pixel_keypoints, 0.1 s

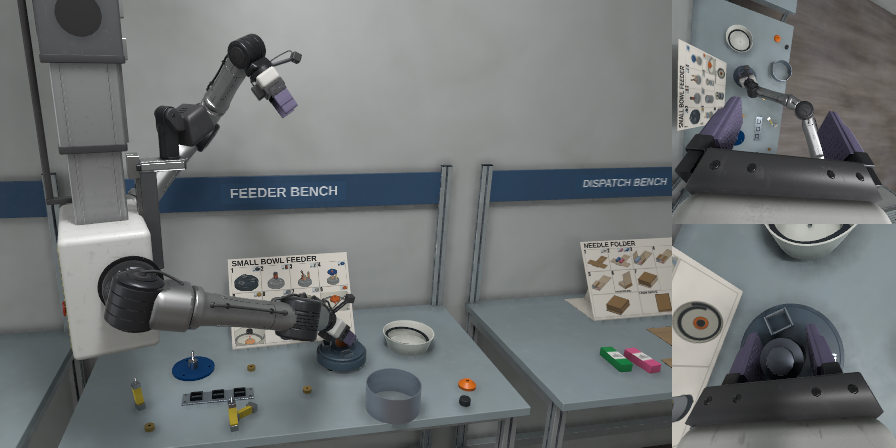R 26 356 1697, 52 55 65, 65 23 -72, 51. L -126 -299 1378, 58 80 17, 17 9 -98, 94. Base. Camera 922, 2 -96 -29

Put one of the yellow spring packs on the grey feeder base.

R487637499 L423268500
